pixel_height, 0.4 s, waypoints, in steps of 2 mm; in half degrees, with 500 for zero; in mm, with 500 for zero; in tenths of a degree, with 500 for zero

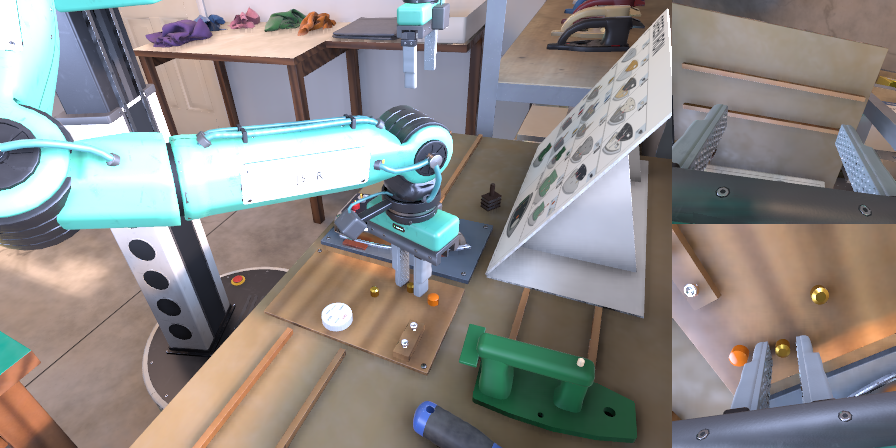R 58 432 450, 0 100 0, -70 0 72, 21. L 128 267 827, -1 100 0, 48 0 88, 91. Base. Camera 1254, -6 58 81, 99 11 0

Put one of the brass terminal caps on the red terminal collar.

R411281410500500500485 L420071494
